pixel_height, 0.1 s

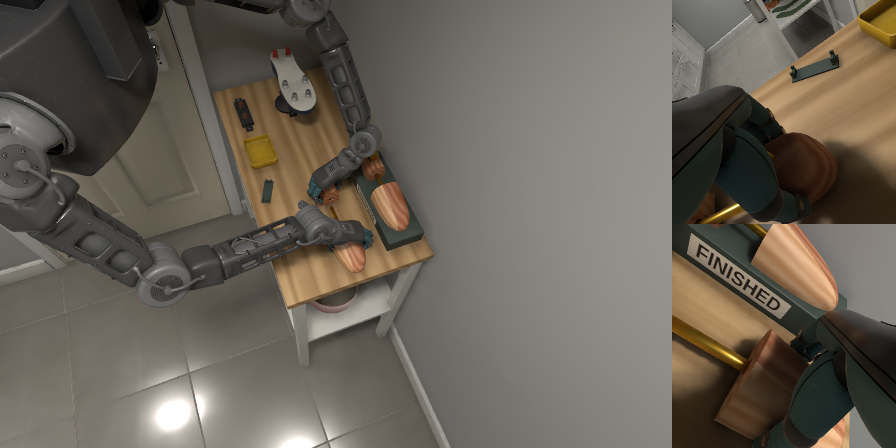R 75 1087 559, 0 100 0, 93 0 36, 79, tips 15 0 124, 21 94 125, 4 93 126, -12 91 121. L 11 1064 721, 0 100 0, 92 0 39, 47, tips 16 -12 124, 21 -73 125, 4 -75 125, -12 -74 122. Base. Camera 1108, 3 87 50, 100 -4 0

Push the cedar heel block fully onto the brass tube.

R346243021500500500485t501532498i500481501m501490499r500496500 L324191038501502500485t501477496i500514497m500508498r500503499 B500500500
